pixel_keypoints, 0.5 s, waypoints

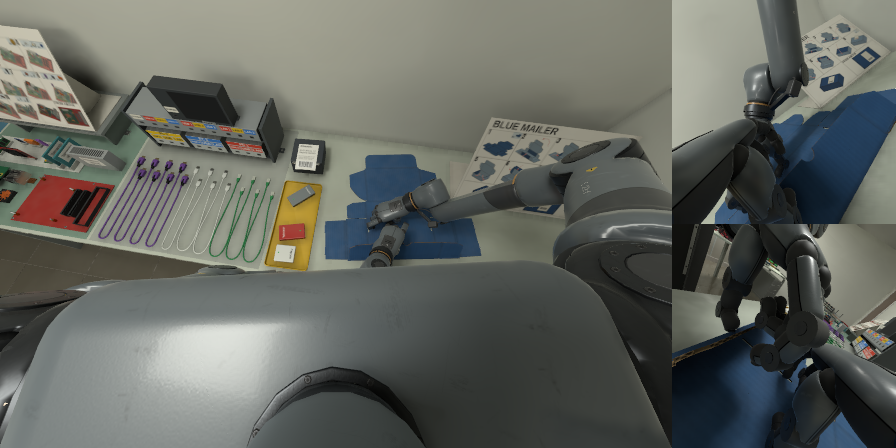R 159 3 817, -16 39 91, -98 7 -21, 29, tips 17 15 108, 27 77 109, 6 44 75, -13 40 67. L 195 54 741, 25 10 96, -37 93 0, 28, tips 17 -16 108, 27 -77 109, 6 -44 75, -13 -40 67. Base. Head -3 69. Camera 1569, 0 -37 -93

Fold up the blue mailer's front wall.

R556484518549504517534506512t504495504i500500499m500500500r500500500 L545552489543562490549538491t500501500i501500500m500500500r500500500 B500500500
